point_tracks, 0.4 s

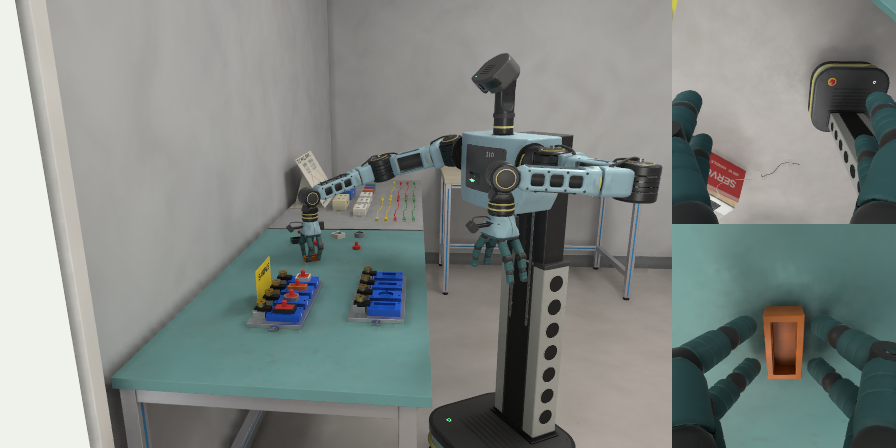R -92 116 1952, 3 97 25, -41 -21 89, 38, tips 18 -27 131, 19 27 131, -19 27 131, -19 -27 131. L 383 106 1235, 3 97 25, -37 -22 90, 112, tips 19 66 131, 19 -66 131, -19 -66 131, -19 66 131. Base. Camera 621, -3 -97 -25
0: (309.1, 222.9, 1.922)
1: (313.3, 256.0, 1.926)
2: (307.7, 251.9, 1.977)
3: (0.018, -0.027, 0.131)
4: (0.019, 0.027, 0.131)
5: (-0.019, 0.027, 0.131)
6: (-0.019, -0.027, 0.131)
10: (499.4, 218.5, 1.205)
11: (479.6, 259.7, 1.294)
12: (515.9, 276.4, 1.176)
13: (0.019, 0.066, 0.131)
14: (0.019, -0.066, 0.131)
15: (-0.019, -0.066, 0.131)
16: (-0.019, 0.066, 0.131)
base: (0.000, 0.000, 0.000)

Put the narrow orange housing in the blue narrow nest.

0: (309.1, 222.9, 1.922)
1: (311.9, 255.1, 1.938)
2: (308.9, 252.9, 1.965)
3: (0.018, -0.018, 0.131)
4: (0.019, 0.018, 0.131)
5: (-0.019, 0.019, 0.131)
6: (-0.019, -0.020, 0.131)
10: (499.4, 218.6, 1.205)
11: (479.6, 259.7, 1.294)
12: (515.9, 276.5, 1.176)
